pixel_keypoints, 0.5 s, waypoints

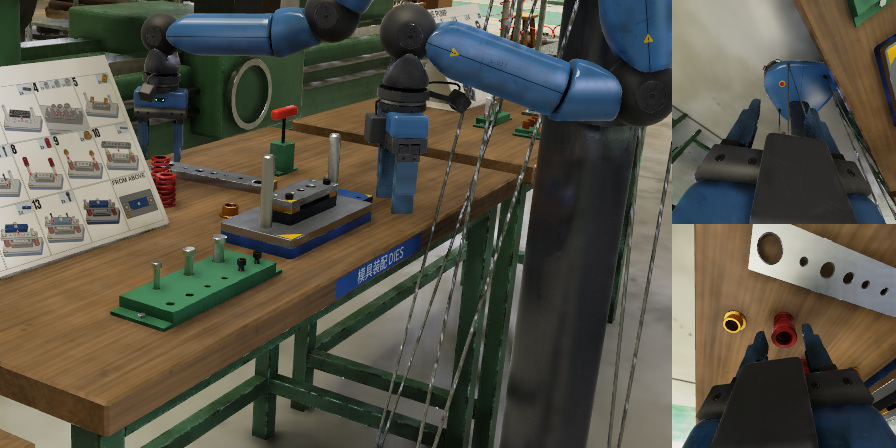R -329 -132 1876, -6 95 30, 100 4 8, 51. L 80 -37 1371, -7 95 31, -23 -31 92, 65. Base. Camera 529, 7 -95 -30

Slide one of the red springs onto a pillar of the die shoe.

R326310502317403503333405501 L564330500 B500500500
